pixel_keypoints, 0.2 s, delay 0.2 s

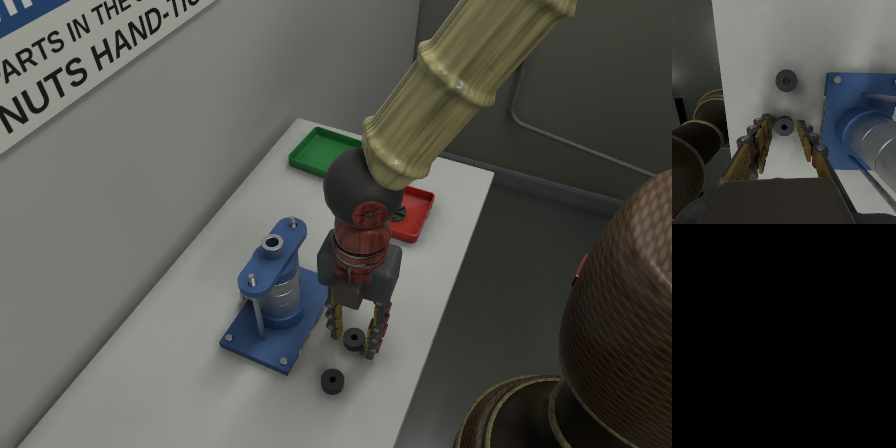R 27 152 731, 0 68 73, -94 -26 24, 41. Camera 670, 0 -68 -73

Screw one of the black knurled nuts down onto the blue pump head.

R521588507538674506498654506
